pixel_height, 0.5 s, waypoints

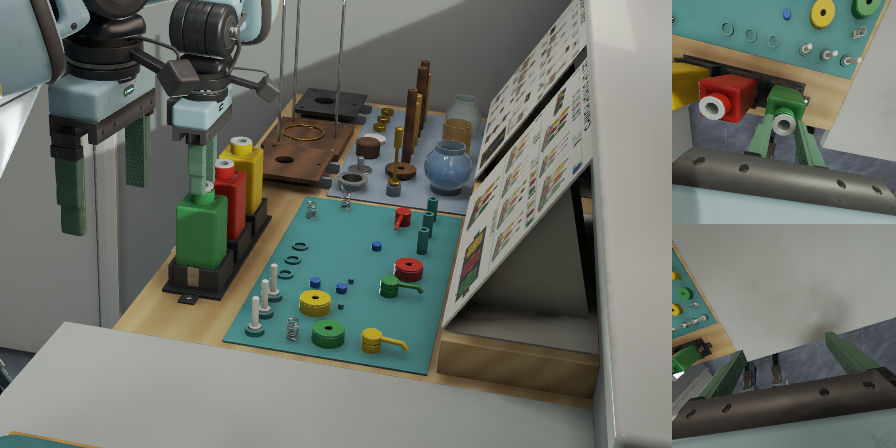R -187 409 894, 0 100 0, -30 0 -95, 110. L -144 564 1306, 0 100 0, -20 0 -98, 31. Base. Camera 717, 3 43 90, 100 -6 0

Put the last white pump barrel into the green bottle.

R106195308 L201180152500500500512 B500500500
